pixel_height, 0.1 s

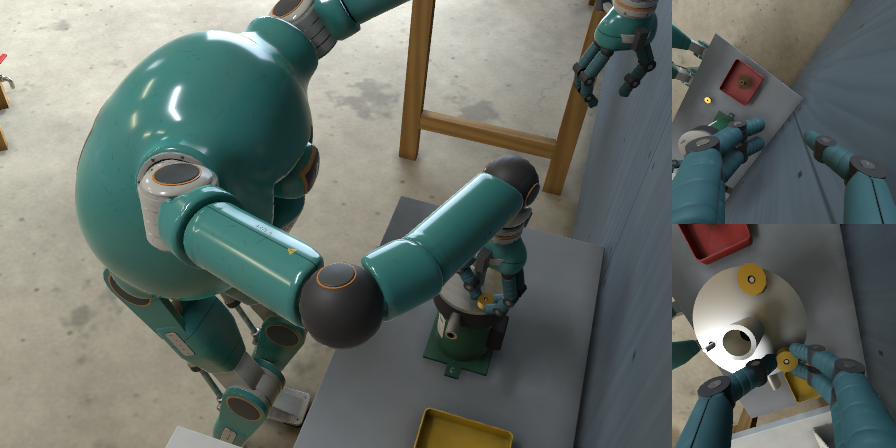R 231 913 710, 1 100 -1, 79 -2 -61, 11, tips 0 -14 144, 12 14 146, -12 14 146. L 432 727 974, 2 100 1, 97 -2 23, 42, tips 0 30 145, 12 -29 147, -12 -29 147. Base. Camera 1098, 1 73 69, 100 -1 0

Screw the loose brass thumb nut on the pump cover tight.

R483296185500501500489t500507497i500494498m500494498 L607090371500500500501t500500500i500500500m500499500 B500500500
